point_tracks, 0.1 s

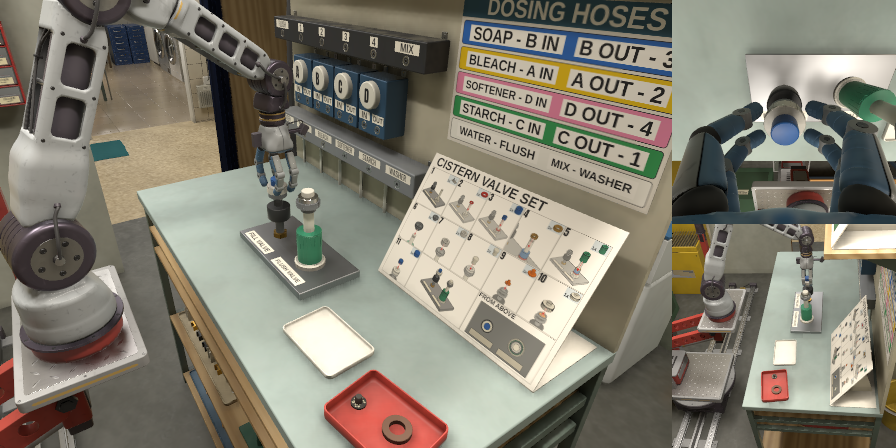R -143 -98 1102, 0 87 49, 57 40 -72, 47, tips 18 -31 146, 18 32 146, -18 32 146, -18 -31 146. Camera 621, 0 -87 -49
0: (272.7, 134.7, 1.044)
1: (269.6, 178.1, 1.126)
2: (282.8, 187.3, 1.078)
3: (0.018, -0.031, 0.146)
4: (0.018, 0.032, 0.146)
5: (-0.018, 0.032, 0.146)
6: (-0.018, -0.031, 0.146)

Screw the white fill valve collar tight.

0: (272.6, 134.7, 1.044)
1: (264.5, 180.3, 1.114)
2: (287.9, 184.9, 1.090)
4: (0.018, 0.031, 0.146)
